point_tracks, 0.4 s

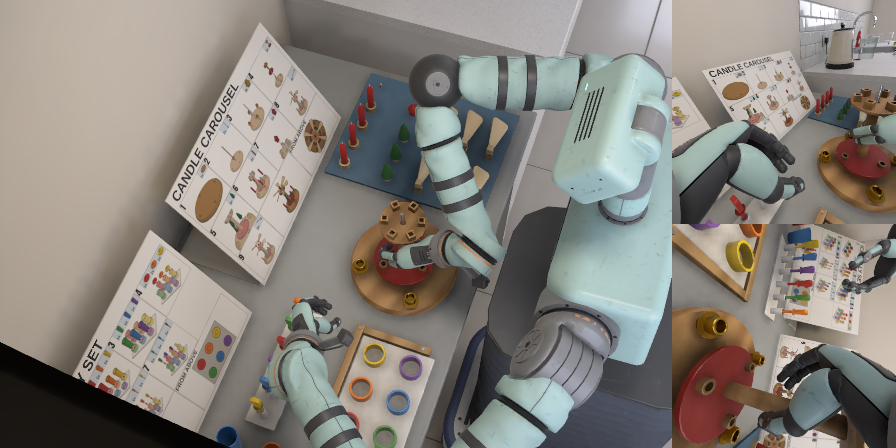R 127 44 1697, -13 -23 96, -95 30 -6, 39, tips 12 13 105, 17 64 105, 3 65 105. L -10 156 1571, 56 2 83, 59 69 -42, 16, tips 13 -25 105, 18 -54 105, 3 -53 105. Base. Camera 2453, -8 -46 -89
0: (417.8, 264.2, 1.581)
1: (418.4, 241.9, 1.698)
2: (388.4, 251.4, 1.695)
3: (0.012, 0.013, 0.105)
4: (0.017, 0.064, 0.105)
5: (0.003, 0.065, 0.105)
10: (287.4, 318.2, 1.471)
11: (335.5, 321.6, 1.564)
12: (323.1, 306.2, 1.579)
13: (0.013, -0.025, 0.105)
14: (0.018, -0.054, 0.105)
15: (0.003, -0.053, 0.105)
base: (0.000, 0.000, 0.000)

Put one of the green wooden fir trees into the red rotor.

0: (424.9, 279.9, 1.496)
1: (425.4, 255.2, 1.613)
2: (393.8, 265.1, 1.610)
5: (0.003, 0.064, 0.105)
10: (287.4, 318.9, 1.471)
11: (335.6, 322.4, 1.563)
12: (323.1, 306.8, 1.578)
14: (0.018, -0.053, 0.106)
